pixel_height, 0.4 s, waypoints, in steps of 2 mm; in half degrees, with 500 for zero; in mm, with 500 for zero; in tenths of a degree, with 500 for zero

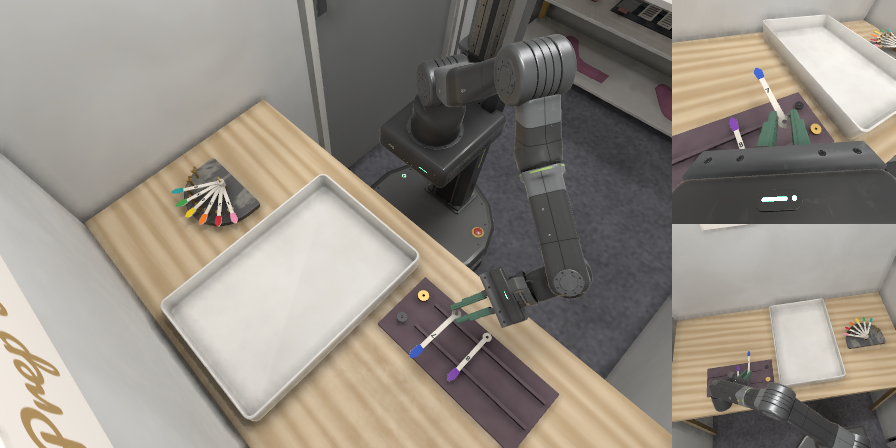R 200 919 290, -83 53 -15, -30 -19 94, 18. Base. Camera 1864, -6 87 49, 100 7 0

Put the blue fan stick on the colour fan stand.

R395275473509513499483 B500500500
